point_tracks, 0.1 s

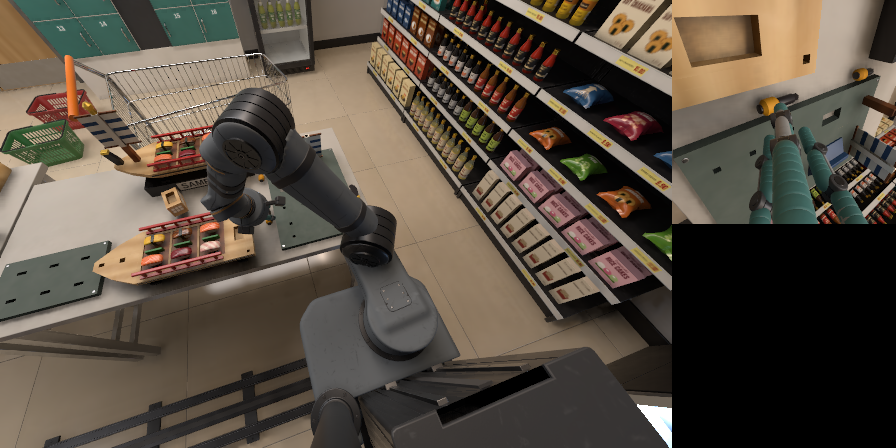R -235 -36 814, 1 4 100, -82 -57 4, 35. Base. Camera 727, 0 -53 -85
0: (253.1, 208.6, 0.694)
1: (272.3, 216.9, 0.813)
2: (259.1, 207.6, 0.815)
base: (0.000, 0.000, 0.000)

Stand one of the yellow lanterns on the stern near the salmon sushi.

0: (253.4, 209.2, 0.703)
1: (271.6, 215.9, 0.824)
2: (257.4, 208.1, 0.823)
